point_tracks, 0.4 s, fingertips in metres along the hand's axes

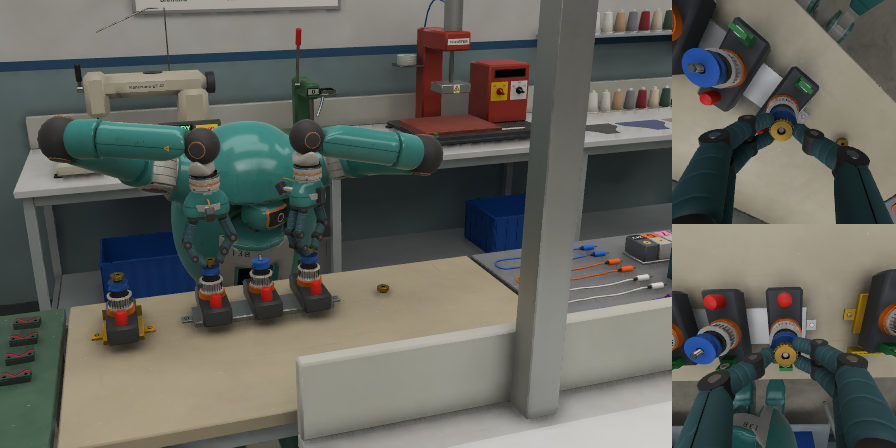R -258 69 1502, 2 94 34, -95 12 -29, 19, tips 0 -19 145, 12 17 146, -12 18 147. L -58 45 1561, 1 95 32, 62 -26 74, 19, tips 0 18 145, 12 -19 147, -12 -19 147. Base. Camera 688, -1 -95 -33
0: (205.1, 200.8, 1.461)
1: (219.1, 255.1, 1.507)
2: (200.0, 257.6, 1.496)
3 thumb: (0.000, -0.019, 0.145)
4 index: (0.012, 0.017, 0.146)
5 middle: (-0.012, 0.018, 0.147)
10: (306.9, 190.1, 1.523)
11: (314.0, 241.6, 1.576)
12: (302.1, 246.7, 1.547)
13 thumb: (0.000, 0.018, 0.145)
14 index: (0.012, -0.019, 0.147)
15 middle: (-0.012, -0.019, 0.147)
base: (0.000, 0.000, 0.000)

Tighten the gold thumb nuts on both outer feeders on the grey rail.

0: (205.1, 200.9, 1.462)
1: (222.0, 255.2, 1.507)
2: (197.1, 257.6, 1.497)
3 thumb: (0.000, -0.025, 0.146)
4 index: (0.012, 0.024, 0.146)
5 middle: (-0.012, 0.025, 0.147)
10: (306.5, 190.4, 1.523)
11: (316.7, 241.2, 1.579)
12: (299.4, 247.5, 1.544)
13 thumb: (0.000, 0.025, 0.145)
14 index: (0.012, -0.027, 0.147)
15 middle: (-0.012, -0.025, 0.147)
